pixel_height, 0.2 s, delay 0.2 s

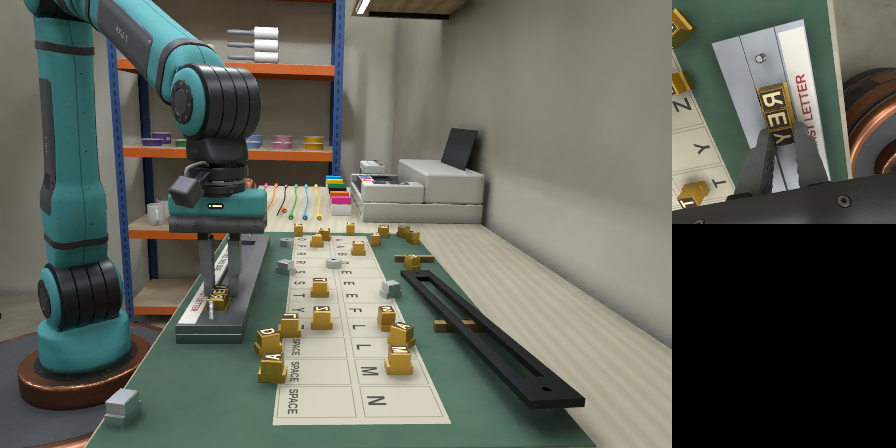R -138 217 586, 0 100 0, -100 0 -5, 19. Camera 263, 1 22 98, 100 -3 0

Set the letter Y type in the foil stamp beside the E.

R221285046500500500518
